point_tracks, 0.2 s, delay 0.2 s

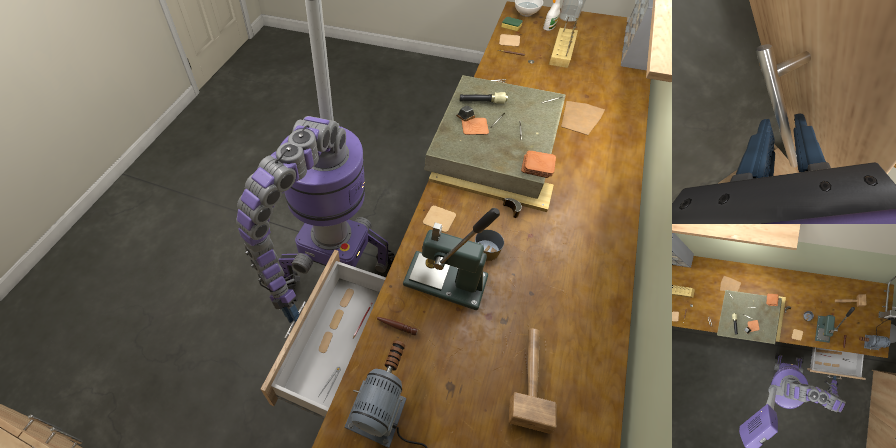R -164 372 1818, 39 87 30, 73 -9 -68, 26. Base. Camera 2198, -7 -61 -79
0: (280.2, 292.5, 1.781)
1: (289.4, 317.4, 1.833)
2: (297.1, 317.9, 1.802)
base: (0.000, 0.000, 0.000)

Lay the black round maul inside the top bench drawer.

0: (273.6, 272.8, 1.744)
1: (280.1, 298.2, 1.809)
2: (292.5, 299.7, 1.756)
